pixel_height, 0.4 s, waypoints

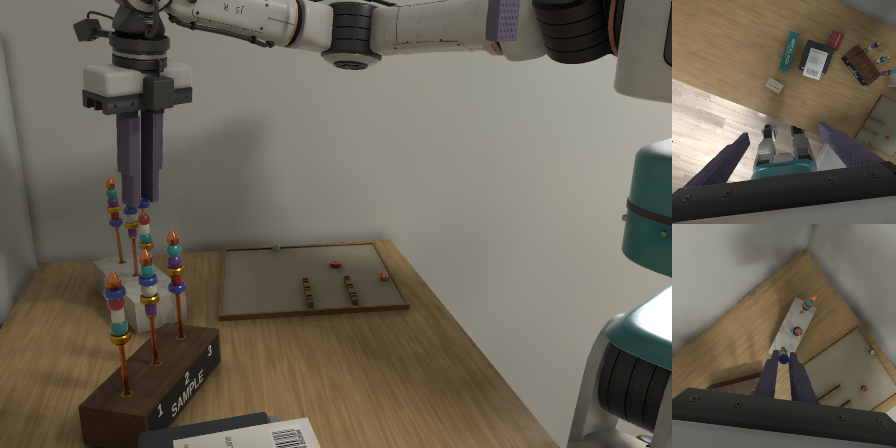R -255 235 819, -11 99 8, 58 0 81, 19. L 162 13 422, 0 100 0, -66 0 75, 128. Base. Camera 416, 0 32 95, 100 0 0

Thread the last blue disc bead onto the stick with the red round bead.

R140195178500502500496 L598024404 B500500500
